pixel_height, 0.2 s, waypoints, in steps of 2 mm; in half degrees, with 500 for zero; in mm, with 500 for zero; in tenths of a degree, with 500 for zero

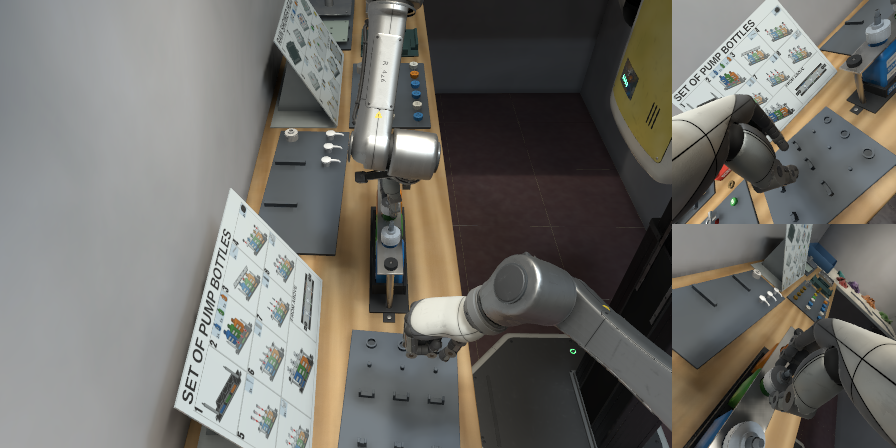R 82 752 815, 0 100 0, -6 0 100, 29, tips 15 28 134, 25 74 135, 7 73 134, -11 47 60. L 119 747 473, 0 100 0, 95 0 -30, 12, tips 15 -31 134, 16 -71 136, 7 -47 80, -11 -44 71. Base. Camera 1760, -3 70 71, 100 4 0

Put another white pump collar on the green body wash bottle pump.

R390203504500566500485t499515496i499493498m500495498r500500500 L431349507500500500501t500501500i500501500m500500500r500500500 B500500500
